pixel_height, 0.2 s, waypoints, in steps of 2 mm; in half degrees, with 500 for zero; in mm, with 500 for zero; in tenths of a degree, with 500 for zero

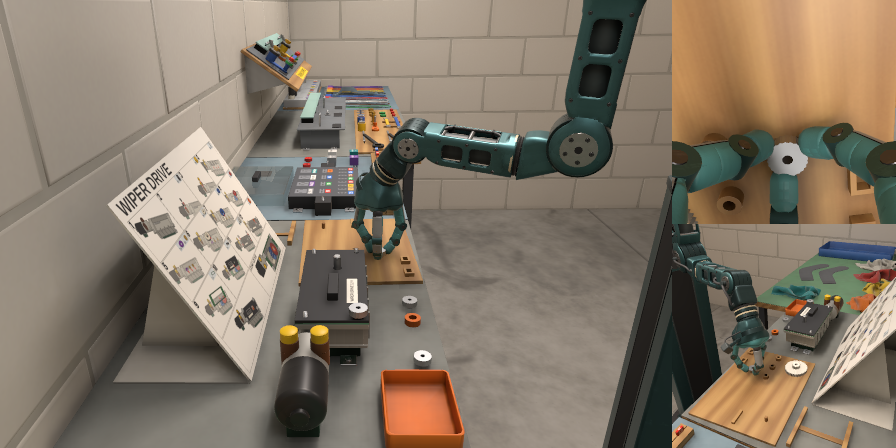R 78 455 940, 0 100 0, 79 0 -61, 20, tips 0 -16 152, 17 10 153, -16 9 152. Base. Camera 1329, -1 39 92, 100 2 0

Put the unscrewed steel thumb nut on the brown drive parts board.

R377248437500500500502t500498500i501500500m499500500 B500500500
